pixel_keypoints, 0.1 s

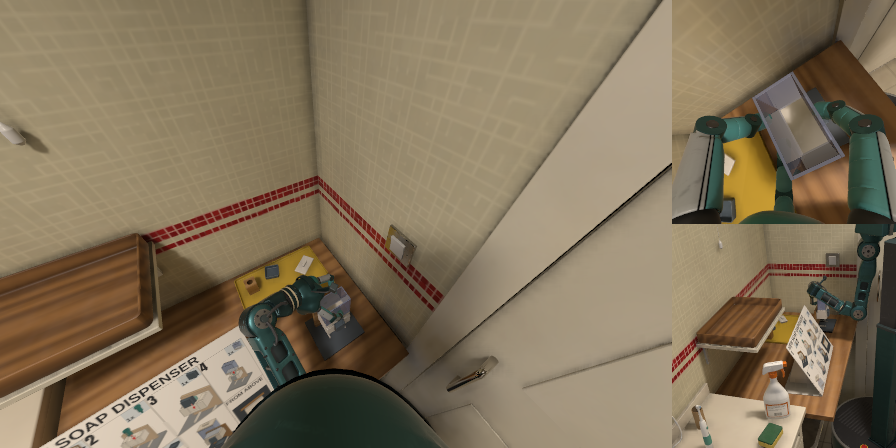R -14 225 664, 55 37 75, -35 92 -19, 47, tips 0 -25 148, 40 23 153, -21 12 148. Base. Camera 818, 0 -70 -71

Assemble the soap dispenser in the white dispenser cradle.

R468603494497598493491624498t500518491i454473476m525486485
